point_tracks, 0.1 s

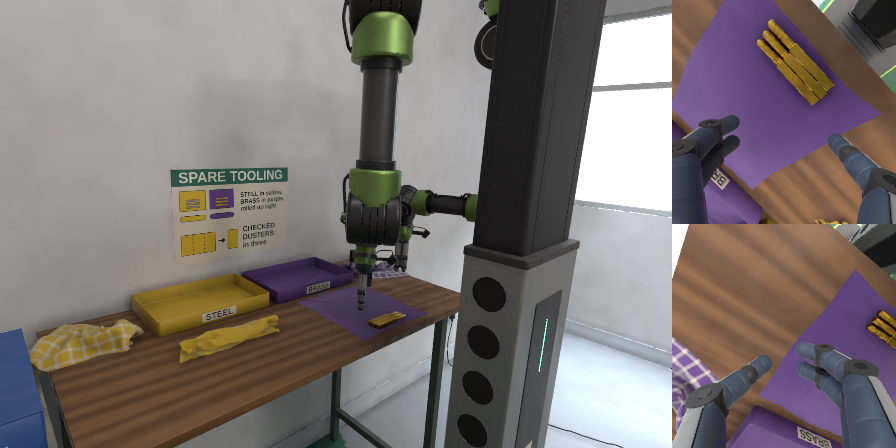R 212 135 1312, -4 98 21, -18 20 -96, 25, tips 0 -21 145, 12 20 146, -12 20 147. L 76 193 1122, -2 89 45, -16 44 -88, 92, tips 0 55 145, 12 -54 147, -12 -54 147. Base. Camera 1344, 4 -98 -21
0: (402.2, 228.5, 1.288)
1: (399.6, 262.0, 1.334)
2: (399.3, 266.0, 1.291)
3: (0.000, -0.021, 0.145)
4: (0.012, 0.020, 0.146)
5: (-0.012, 0.020, 0.147)
10: (364.3, 255.1, 1.068)
11: (359.9, 303.9, 1.072)
12: (363.9, 280.3, 1.171)
13: (0.000, 0.055, 0.145)
14: (0.012, -0.054, 0.147)
15: (-0.012, -0.054, 0.147)
base: (0.000, 0.000, 0.000)

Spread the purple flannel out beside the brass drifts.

0: (402.2, 228.5, 1.288)
1: (399.5, 262.0, 1.334)
2: (399.3, 266.0, 1.291)
10: (364.3, 255.0, 1.068)
11: (359.6, 303.8, 1.072)
12: (364.0, 280.4, 1.171)
